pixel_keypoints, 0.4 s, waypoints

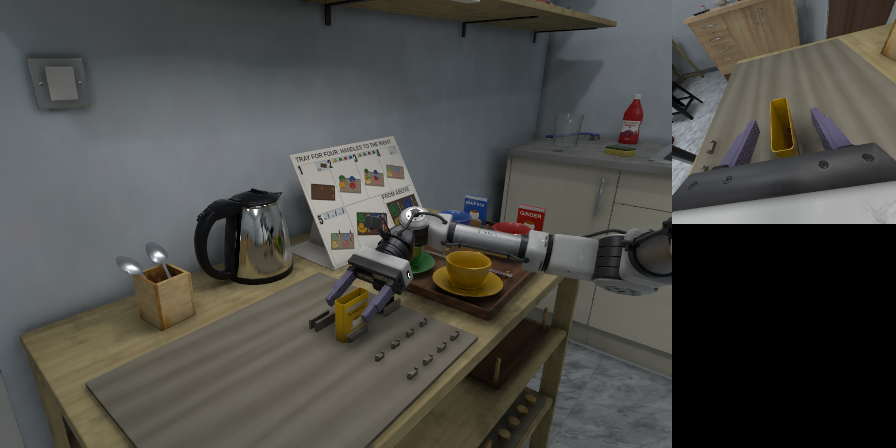R 24 145 764, -61 63 -49, -74 -23 63, 72. Base. Camera 461, -1 -94 -34

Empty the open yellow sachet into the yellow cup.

R546565496526648498491622492 B500500500
